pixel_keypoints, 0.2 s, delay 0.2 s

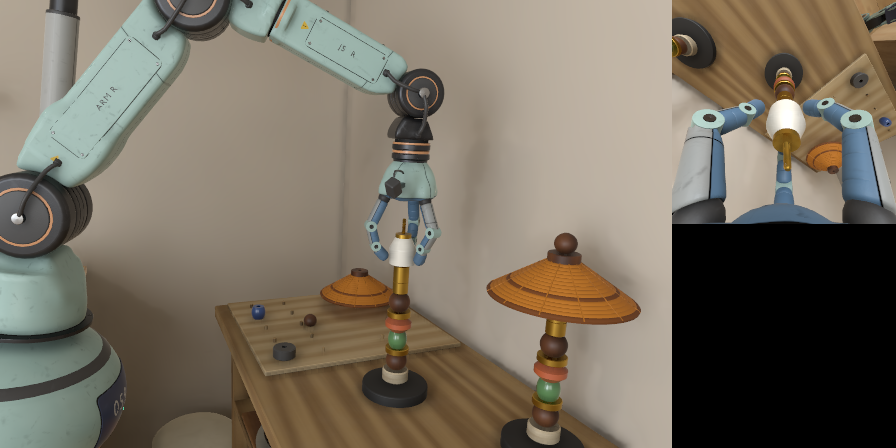R 111 46 841, -4 98 19, -61 -18 77, 51, tips 0 -33 146, 28 16 146, -29 17 147. Base. Camera 1265, 3 -98 -19

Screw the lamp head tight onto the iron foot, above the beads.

R571432499586543529546539471t500500500i501500500m500500500 B500500500
